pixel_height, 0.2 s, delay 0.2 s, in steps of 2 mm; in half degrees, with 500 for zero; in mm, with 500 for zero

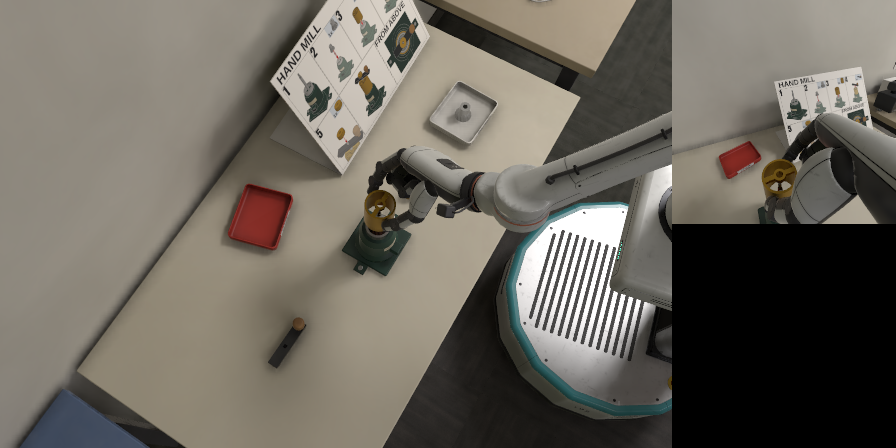R 49 1115 455, -56 81 -19, -34 -1 94, 31, tips 21 31 177, 22 103 178, 9 64 89, -14 60 80, -31 60 72. Camera 2119, -3 94 35, 100 3 0

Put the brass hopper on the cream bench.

R381199524500500500485t502523495i502478495m500499500r500500500l501500500
